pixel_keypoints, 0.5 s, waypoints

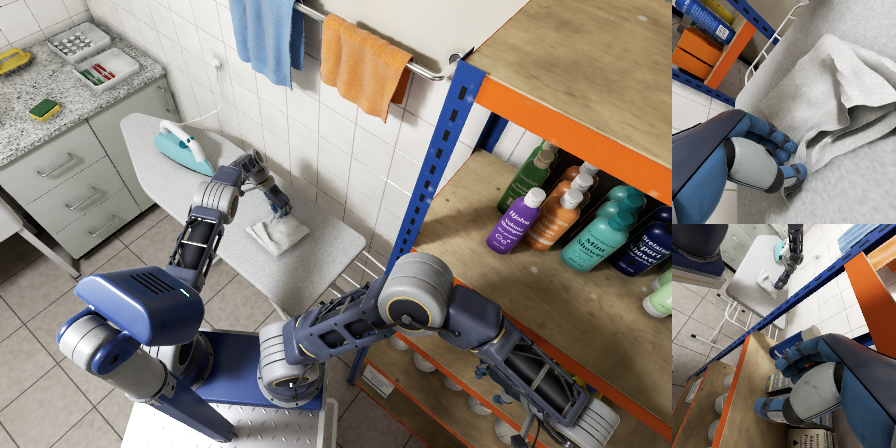R 310 327 831, -6 54 84, -44 -77 46, 37, tips 12 14 105, 18 64 105, 3 65 105, -11 64 102. L -202 -39 1456, -4 55 84, -84 -47 27, 13, tips 12 -26 104, 17 -52 106, 3 -52 106, -11 -53 102. Camera 2106, 6 -54 -84

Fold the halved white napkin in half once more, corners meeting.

R676718500661763498642718501t500500500m500501500r500500500 L439456493437482495446490493t500500499i500501500m500499499r500501500
